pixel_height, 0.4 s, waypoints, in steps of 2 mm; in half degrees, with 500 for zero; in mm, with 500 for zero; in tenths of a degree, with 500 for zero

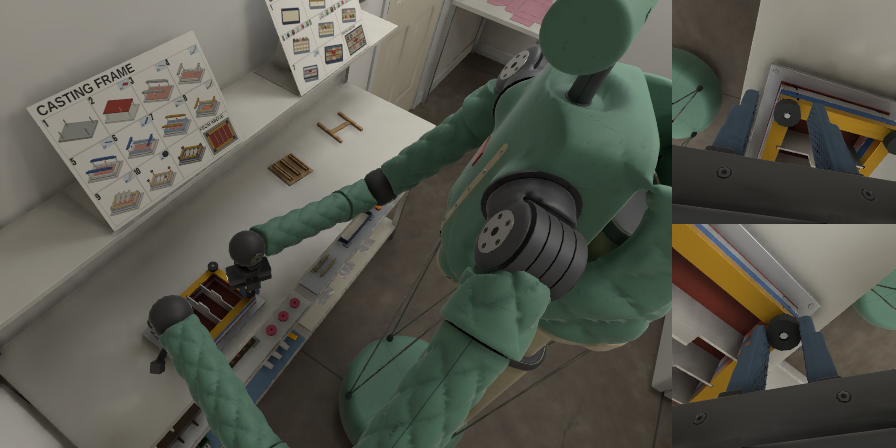R -111 1130 645, 1 100 0, 92 -1 39, 27. L -239 1095 437, 1 100 0, -87 1 50, 45. Base. Camera 2027, 9 78 62, 99 -12 0

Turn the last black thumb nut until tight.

R249291448500591500496 L186355466 B500500500
